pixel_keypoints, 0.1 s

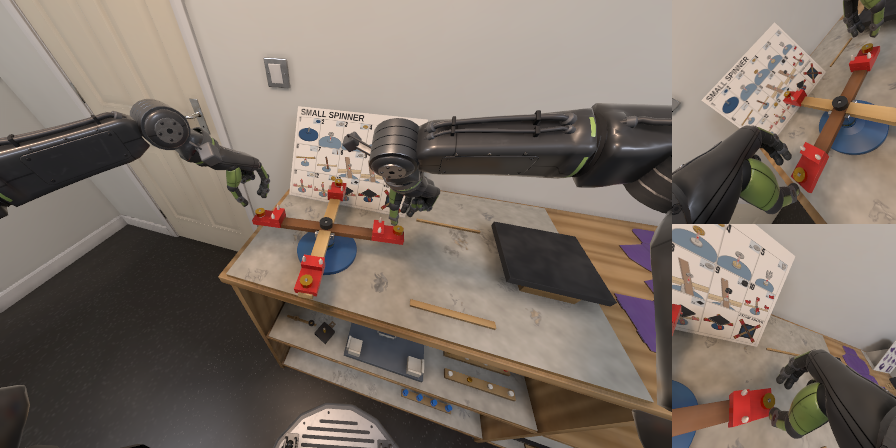R 149 -21 509, 0 72 69, 73 -47 49, 34, tips 15 22 124, 24 71 126, 6 71 125, -10 41 63, -22 39 56. L -202 -67 546, 1 72 69, -64 53 -55, 33, tips 15 -23 124, 24 -70 125, 6 -71 125, -10 -40 66, -22 -39 59. Base. Head 3 44. Camera 511, 0 -72 -69

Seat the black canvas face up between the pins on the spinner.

R578409487557490485573472493t500499500i499500500m500501500r500500503l501500503 L402387502406466498427449505t500500500i500499500m500500500r500500500l500500500 B500500500
